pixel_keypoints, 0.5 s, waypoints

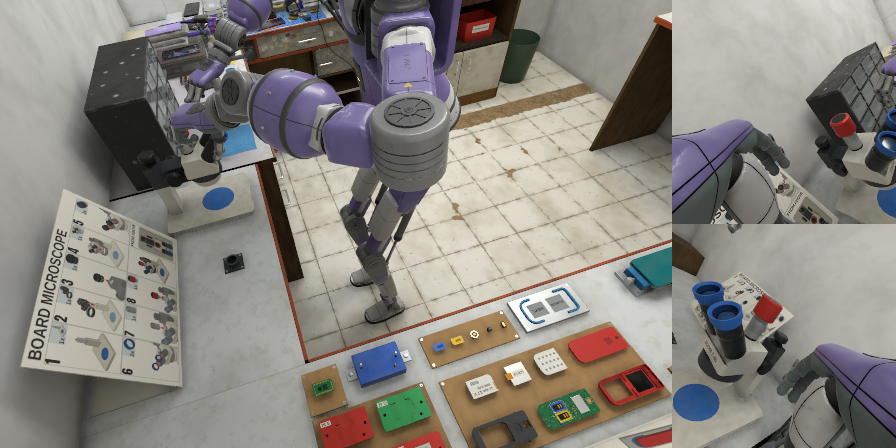R -375 -332 1116, -13 81 57, -61 39 -70, 53, tips 15 13 125, 24 80 126, 6 81 125, -10 40 66. L -278 -155 778, -24 54 81, 92 40 1, 62, tips 15 -8 125, 23 -85 125, 6 -85 125, -10 -40 66. Base. Camera 1584, -8 -64 -77

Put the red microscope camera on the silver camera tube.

done
